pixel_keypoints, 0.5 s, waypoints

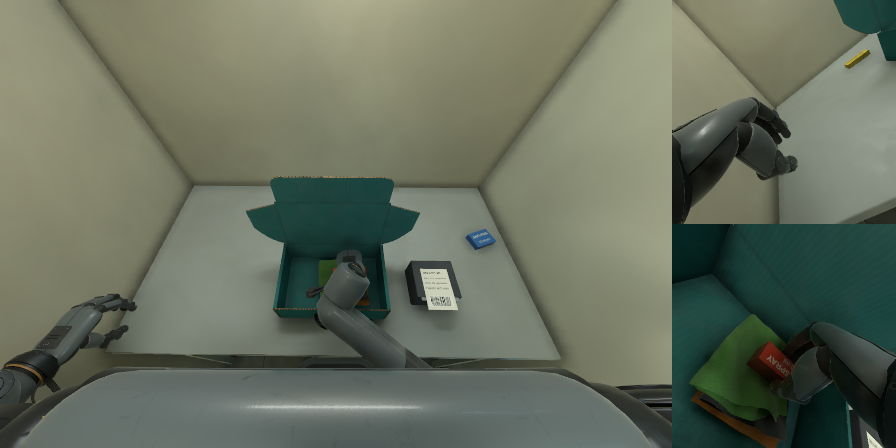R 39 151 674, 18 57 80, -3 -81 59, 28, tips 16 24 123, 25 68 125, 6 68 125, -13 42 57. L -498 222 526, 0 26 97, 0 97 -26, 29, tips 17 -24 123, 26 -70 124, 6 -70 124, -15 -70 121. Base. Head 0 54. Camera 678, 0 -58 -81

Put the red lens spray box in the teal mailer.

R506546500512587496511560504t500499500i500501500m500501500r500499500 L229654500286660498291621502t500500500i500500500m500500500r500500500 B500500500
